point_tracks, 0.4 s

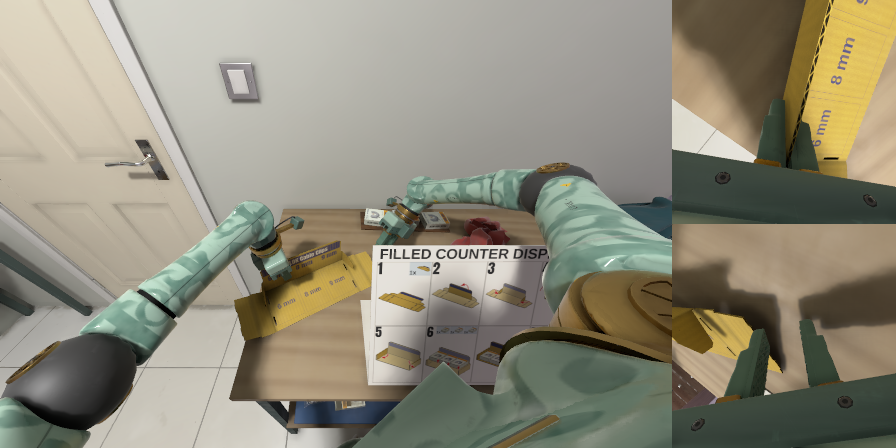R 139 79 703, -49 80 34, 73 16 66, 28. L -132 132 592, 16 67 73, 46 60 -65, 1. Base. Head -33 42. Camera 561, 0 -75 -67
0: (402.0, 217.3, 0.662)
1: (374.6, 247.5, 0.687)
2: (383.8, 248.8, 0.719)
10: (267.8, 246.1, 0.505)
11: (286.2, 276.1, 0.585)
12: (283.7, 270.1, 0.599)
base: (0.000, 0.000, 0.000)
head: (-0.574, 0.727)

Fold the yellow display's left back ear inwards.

0: (396.2, 220.4, 0.658)
1: (368.8, 250.6, 0.684)
2: (378.3, 251.8, 0.716)
10: (264.3, 234.7, 0.482)
11: (283.9, 267.5, 0.562)
12: (281.4, 261.8, 0.575)
